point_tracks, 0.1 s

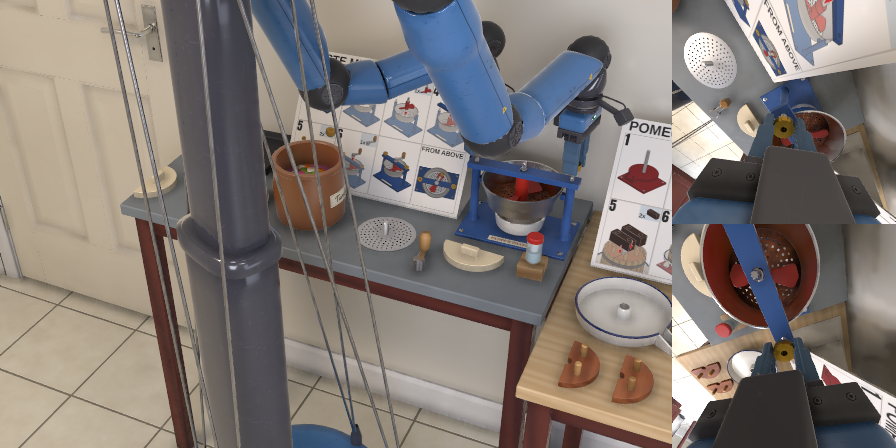R 462 -117 1759, 3 83 56, 57 -48 67, 29. L 287 -159 1833, 3 83 56, 91 -25 32, 29. Base. Camera 1087, -3 -83 -56
0: (580.6, 107.1, 1.692)
1: (568.2, 168.3, 1.743)
2: (578.0, 157.4, 1.775)
10: (480.8, 90.0, 1.766)
11: (487.6, 141.4, 1.841)
12: (466.8, 146.8, 1.825)
base: (0.000, 0.000, 0.000)

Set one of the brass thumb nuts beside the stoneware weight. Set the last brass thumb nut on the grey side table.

0: (578.0, 99.9, 1.676)
1: (568.4, 158.6, 1.737)
2: (572.8, 154.2, 1.750)
10: (477.3, 82.1, 1.752)
11: (478.2, 135.8, 1.823)
12: (469.4, 137.9, 1.817)
